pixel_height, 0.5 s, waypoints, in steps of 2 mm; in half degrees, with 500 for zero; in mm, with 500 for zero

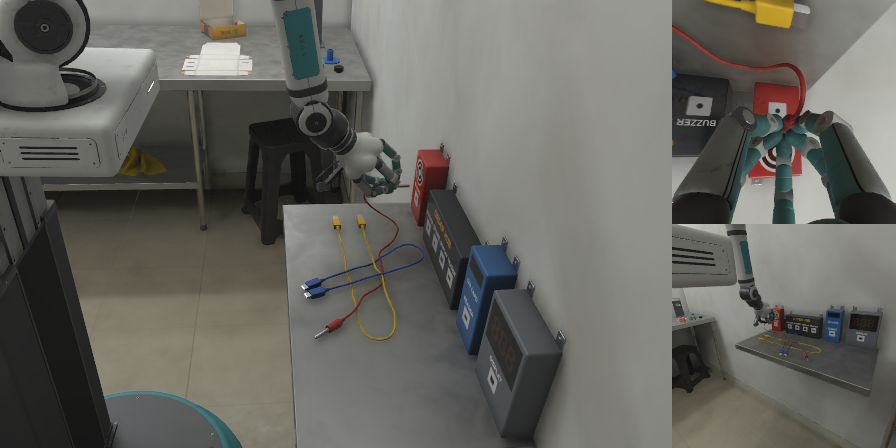R 144 617 1095, 68 69 24, 34 -58 74, 6, tips 0 -15 145, 17 2 145, 6 7 143, -6 8 143, -8 -4 143. Camera 1511, 2 55 83, 100 -4 0

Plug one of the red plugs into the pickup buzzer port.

R394192433500500501494t500507496i486497494m496496497r504495496l505503497
